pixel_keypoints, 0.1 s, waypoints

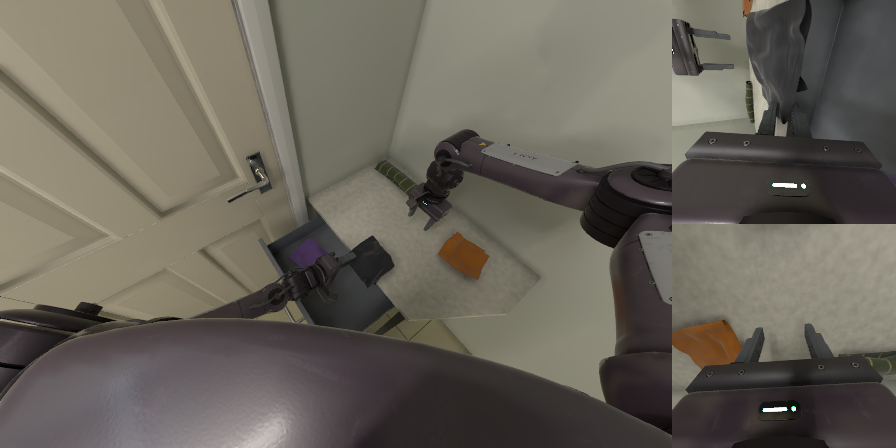R 275 -14 738, 0 54 84, -59 -68 43, 58. L 48 115 746, 76 -28 59, -28 68 68, 19. Base. Head 9 57. Camera 1487, 0 -54 -84

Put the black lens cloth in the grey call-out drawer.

R595457501591504500573481500 L484572497511554493514546502 B500500500 E503497
